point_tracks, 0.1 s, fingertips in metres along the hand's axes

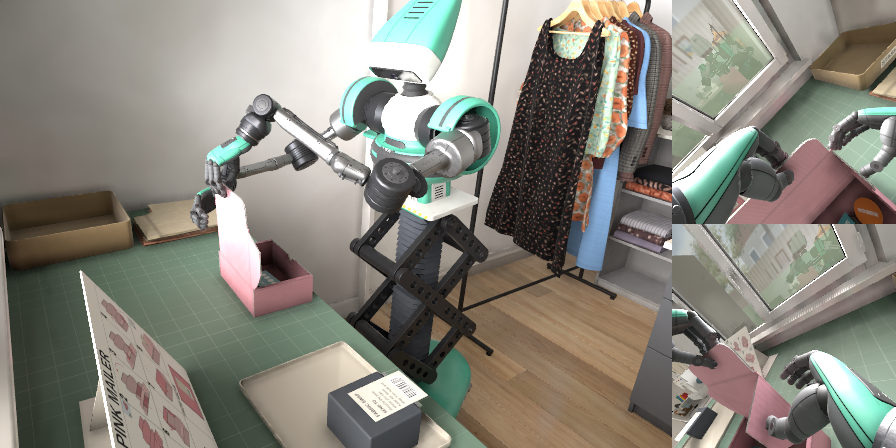R -308 -24 1329, 50 58 -64, -85 18 -50, 55, tips 15 13 124, 21 82 125, 4 82 125, -12 82 122, -27 85 109. L -268 -81 1212, -5 92 39, 94 -8 32, 0, tips 16 -42 123, 21 -54 125, 6 -51 124, -13 -48 121, -27 -51 109. Base. Camera 1440, 3 -92 -39
0: (201.9, 189.3, 1.406)
1: (230.8, 211.5, 1.348)
2: (203.4, 216.5, 1.310)
3 thumb: (0.015, 0.013, 0.124)
4 index: (0.021, 0.082, 0.125)
5 middle: (0.004, 0.082, 0.125)
6 ring: (-0.012, 0.082, 0.122)
7 little: (-0.027, 0.085, 0.109)
10: (220.7, 139.5, 1.165)
11: (226.9, 188.7, 1.215)
12: (218.4, 189.3, 1.209)
13 thumb: (0.016, -0.042, 0.123)
14 index: (0.021, -0.054, 0.125)
15 middle: (0.006, -0.051, 0.124)
16 ring: (-0.013, -0.048, 0.121)
17 little: (-0.027, -0.051, 0.109)
base: (0.000, 0.000, 0.000)

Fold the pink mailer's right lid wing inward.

0: (202.2, 196.6, 1.372)
1: (232.6, 219.4, 1.315)
2: (202.9, 225.1, 1.276)
3 thumb: (0.015, 0.008, 0.124)
4 index: (0.021, 0.083, 0.125)
5 middle: (0.004, 0.083, 0.125)
6 ring: (-0.012, 0.083, 0.122)
10: (220.0, 144.0, 1.168)
11: (226.8, 192.8, 1.218)
12: (218.3, 193.5, 1.212)
13 thumb: (0.017, -0.074, 0.105)
14 index: (0.019, -0.031, 0.113)
15 middle: (0.005, -0.043, 0.120)
16 ring: (-0.011, -0.044, 0.119)
